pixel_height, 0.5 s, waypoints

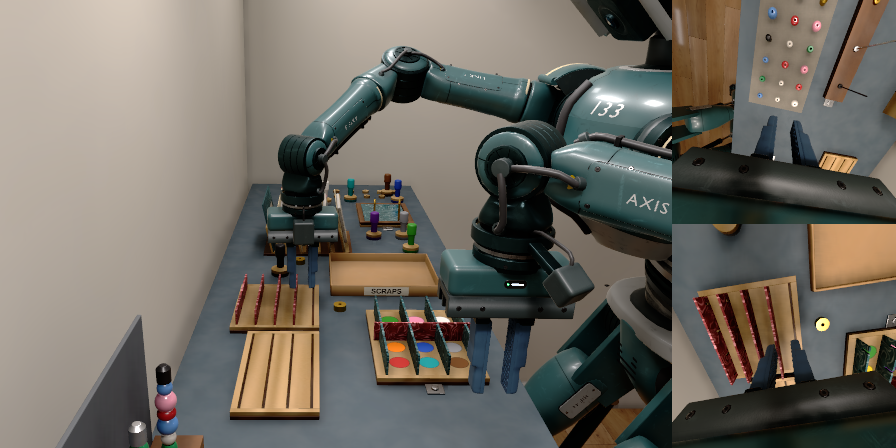R -47 406 917, 0 100 0, 99 0 11, 20. L 155 314 493, -1 100 0, -100 -1 -3, 20. Base. Camera 466, 1 32 95, 100 -2 0

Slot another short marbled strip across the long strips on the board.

R295277060500509500500 L492376152 B500500500
